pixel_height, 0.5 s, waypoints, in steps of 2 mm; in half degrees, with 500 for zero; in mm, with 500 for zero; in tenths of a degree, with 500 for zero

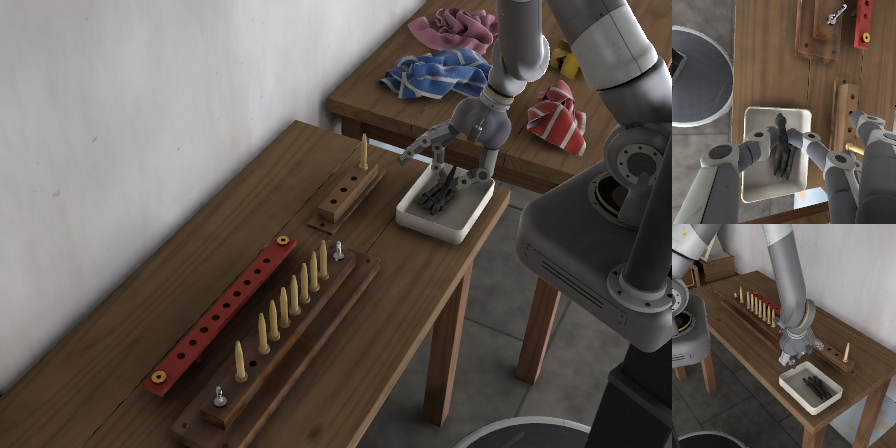R 236 1008 1294, -38 92 -11, -84 -29 46, 7, tips 0 -17 175, 30 94 176, 0 13 178, -30 95 176. Base. Camera 1965, 1 66 75, 100 -1 0

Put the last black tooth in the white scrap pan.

R450189458500500500493t500505498i500500500m500492497r500500500 B500500500
